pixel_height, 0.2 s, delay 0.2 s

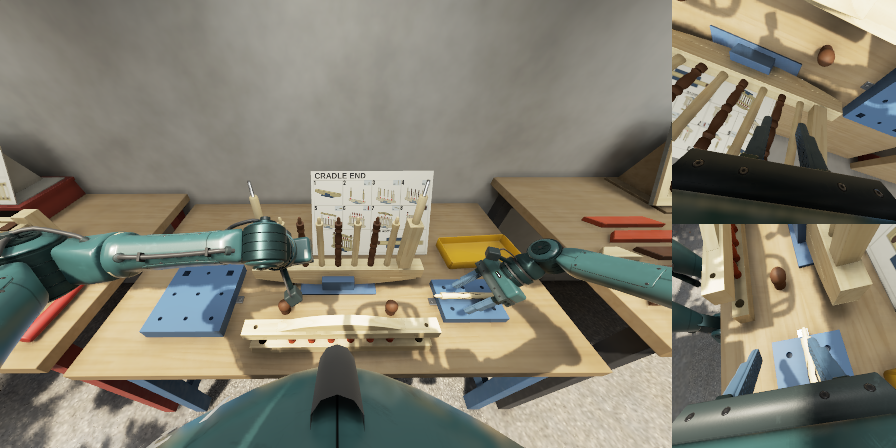R 343 546 319, -61 79 -1, -2 -1 100, 64. L -101 420 345, 2 83 56, -99 10 -11, 34. Base. Head 0 42. Camera 638, 0 67 75, 100 0 0

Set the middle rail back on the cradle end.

R463326077499501518500 L259283198431458466530
